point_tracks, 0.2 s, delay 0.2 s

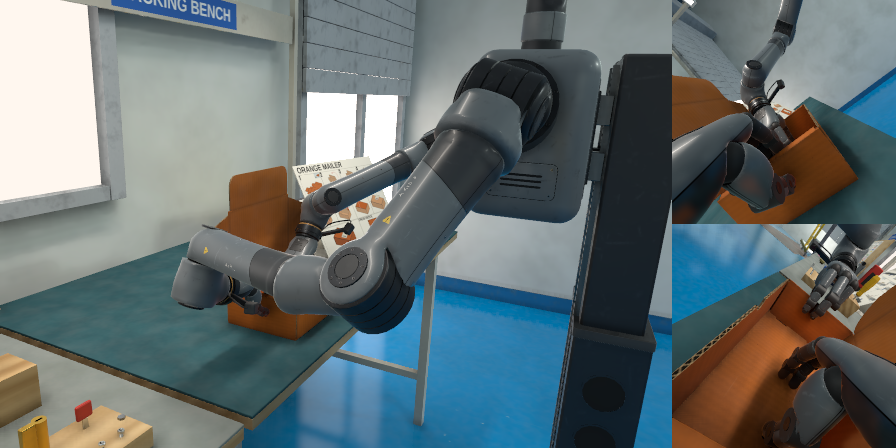R -84 168 1205, -4 97 24, -47 20 -86, 52, tips 17 12 123, 27 82 124, 6 80 124, -13 40 65. L -139 167 1034, 18 71 68, -36 69 -63, 10, tips 17 -39 121, 25 -65 125, 6 -66 125, -14 -43 56. Base. Camera 1299, 4 -97 -24
0: (299.9, 245.6, 1.176)
1: (306.9, 290.1, 1.236)
2: (290.5, 299.9, 1.174)
3: (0.017, 0.012, 0.123)
4: (0.027, 0.082, 0.124)
5: (0.006, 0.080, 0.124)
6: (-0.013, 0.040, 0.065)
10: (248.1, 267.1, 0.952)
11: (262.4, 312.2, 1.024)
12: (269.1, 300.2, 1.043)
13: (0.017, -0.039, 0.121)
14: (0.025, -0.065, 0.125)
15: (0.006, -0.066, 0.125)
16: (-0.014, -0.043, 0.056)
base: (0.000, 0.000, 0.000)

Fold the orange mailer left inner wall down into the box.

0: (300.4, 250.3, 1.180)
1: (307.6, 294.2, 1.240)
2: (291.8, 304.2, 1.180)
3: (0.017, 0.014, 0.123)
4: (0.027, 0.080, 0.125)
5: (0.006, 0.080, 0.125)
10: (246.4, 266.9, 0.952)
11: (260.7, 312.2, 1.024)
12: (268.1, 298.9, 1.044)
13: (0.017, -0.038, 0.120)
14: (0.025, -0.067, 0.124)
15: (0.006, -0.067, 0.125)
16: (-0.013, -0.042, 0.057)
